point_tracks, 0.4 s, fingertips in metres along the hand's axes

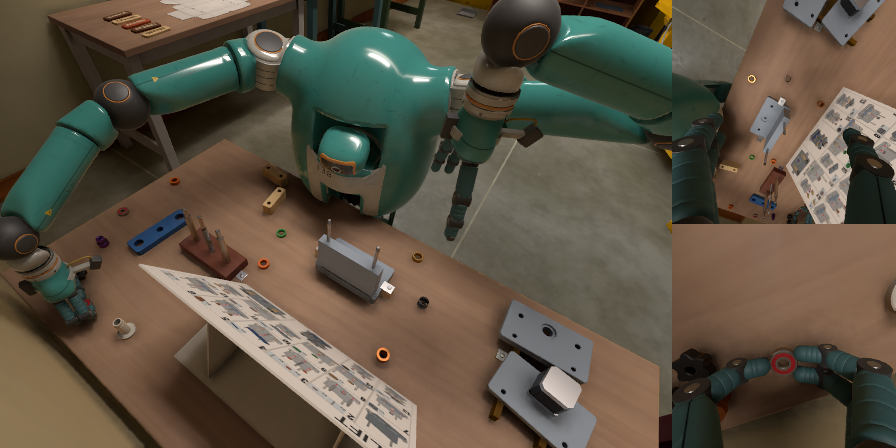R -541 179 710, -5 66 75, 58 63 -52, 21, tips 0 -22 129, 12 17 131, -12 16 130. L 175 -46 516, -6 66 75, -13 74 -66, 126, tips 0 75 145, 12 -74 147, -12 -74 147. Base. Camera 682, 6 -65 -75
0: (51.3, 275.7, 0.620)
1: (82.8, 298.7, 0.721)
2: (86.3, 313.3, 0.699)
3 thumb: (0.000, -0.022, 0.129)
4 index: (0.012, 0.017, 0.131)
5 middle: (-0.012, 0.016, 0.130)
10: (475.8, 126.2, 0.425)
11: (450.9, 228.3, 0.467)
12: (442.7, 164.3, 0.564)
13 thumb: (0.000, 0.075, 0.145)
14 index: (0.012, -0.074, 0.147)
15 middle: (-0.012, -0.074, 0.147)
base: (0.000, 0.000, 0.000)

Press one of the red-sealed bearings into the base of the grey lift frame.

0: (47.3, 271.1, 0.609)
1: (80.4, 297.7, 0.706)
2: (82.7, 307.0, 0.692)
3 thumb: (0.000, -0.019, 0.128)
4 index: (0.012, 0.015, 0.130)
5 middle: (-0.012, 0.013, 0.129)
10: (475.7, 126.2, 0.425)
11: (450.9, 228.4, 0.467)
12: (442.6, 164.4, 0.564)
